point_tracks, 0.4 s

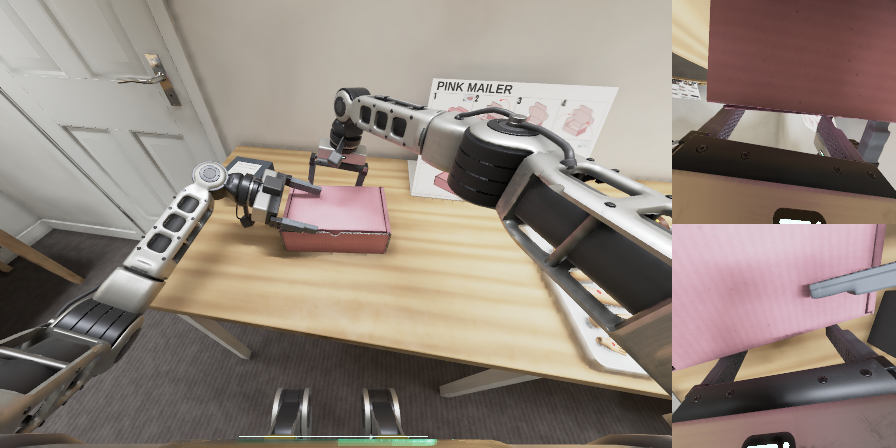R -6 -98 596, -19 66 73, -98 -15 -12, 110. L -50 -35 500, 93 24 27, 3 -81 59, 102. Base. Head 0 49. Camera 1247, 0 -66 -75
0: (342.4, 145.2, 0.509)
1: (356.5, 190.3, 0.604)
2: (308.5, 182.1, 0.588)
10: (257.6, 192.6, 0.467)
11: (315.1, 187.9, 0.536)
12: (310.0, 230.0, 0.464)
base: (0.000, 0.000, 0.000)
head: (0.001, 0.849)

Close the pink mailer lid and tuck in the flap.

0: (346.8, 133.3, 0.489)
1: (360.5, 181.9, 0.584)
2: (310.8, 174.6, 0.564)
10: (254.6, 187.7, 0.462)
11: (312.2, 182.6, 0.532)
12: (308.6, 224.0, 0.467)
